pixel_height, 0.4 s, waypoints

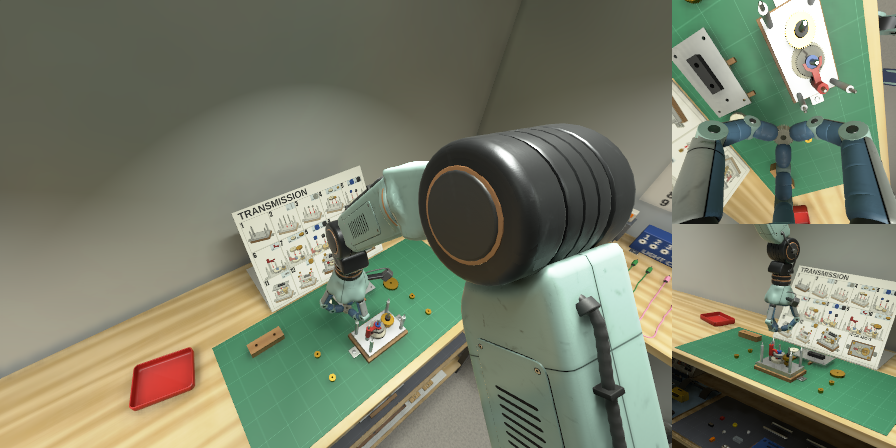R 27 623 392, 0 100 0, -33 0 -94, 15, tips 0 -16 132, 13 8 132, -14 7 132. Base. Camera 724, 0 66 75, 100 0 0

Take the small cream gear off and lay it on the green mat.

R320312059500500501485t500508496i491493494m510494493 B500500500
